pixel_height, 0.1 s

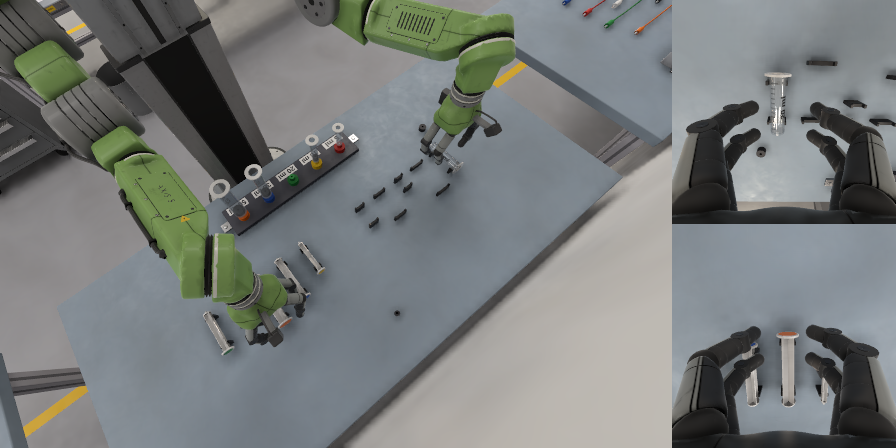R -153 603 51, 13 98 -17, -79 0 -62, 50, tips 18 -33 146, 18 33 146, -18 34 147, -18 -33 146. L 212 606 433, 0 100 -2, -79 -1 -62, 57, tips 18 36 147, 18 -36 147, -18 -37 146, -18 36 147. Base. Camera 675, -7 93 37, 100 7 0

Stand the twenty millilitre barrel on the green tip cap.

R279316072500500500501t500500500i500500500m500500499r500499500 L447145066502500501501t500501500i500500500m500500500r500501500 B500500500
